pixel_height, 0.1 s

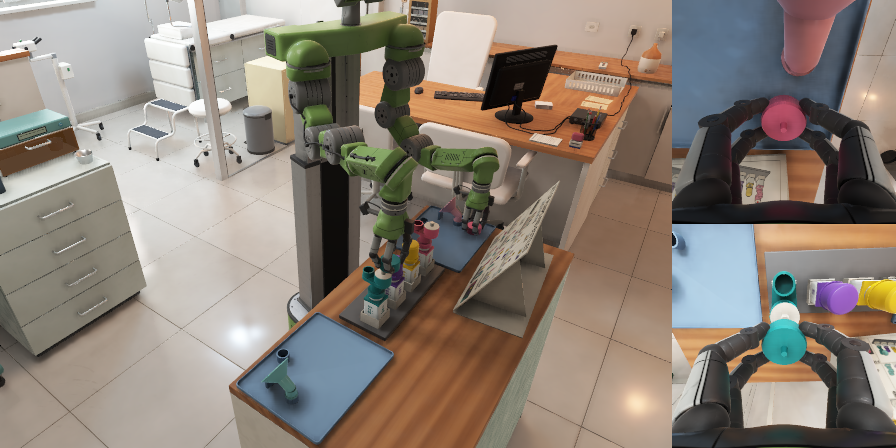R 126 724 941, 0 100 0, 59 0 81, 30, tips 19 -22 145, 18 24 146, -18 23 145, -18 -23 145. L 472 930 1401, 1 100 0, 59 0 81, 31, tips 19 23 146, 18 -24 146, -18 -24 146, -18 23 146. Base. Camera 952, 0 55 84, 100 1 0

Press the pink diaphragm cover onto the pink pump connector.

R389260229500500500485t498530486i508455473m508456473r508544474 L473226023500500500484t499466483i500545473m500546473r500455473 B500500500
